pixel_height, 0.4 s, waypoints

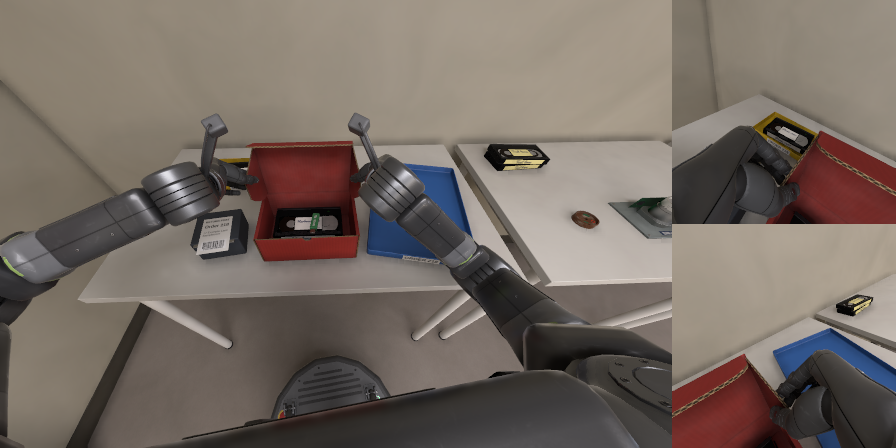R 56 339 423, -48 68 55, 75 0 66, 6, tips 16 35 125, 20 57 127, 4 54 124, -12 52 121, -27 52 110. L -202 337 412, 44 69 58, 80 1 -61, 6, tips 18 -33 125, 20 -56 127, 4 -52 124, -12 -53 121, -27 -52 109. Base. Head -9 49. Camera 550, 0 78 63, 100 0 0

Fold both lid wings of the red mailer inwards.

R357175210499499500519t499493499i501515495m500510501r500513501l500516500 L249177211499502500522t497507500i502482496m500488501r500488501l500485500 B500500500
